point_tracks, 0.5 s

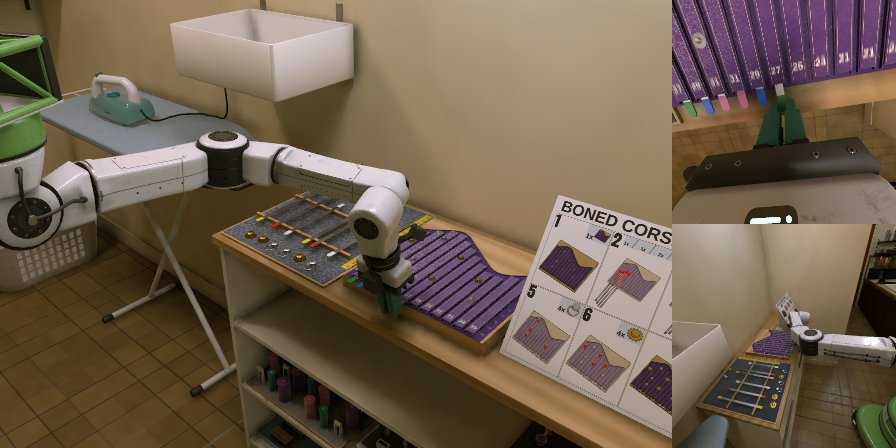R 106 159 1183, 18 77 61, 73 31 -61, 10. Base. Camera 752, -3 -88 -48
0: (381.9, 260.1, 1.110)
1: (384.3, 303.2, 1.192)
2: (396.4, 309.4, 1.174)
base: (0.000, 0.000, 0.000)

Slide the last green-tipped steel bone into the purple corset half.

0: (386.3, 257.5, 1.117)
1: (385.5, 299.1, 1.204)
2: (403.8, 308.1, 1.177)
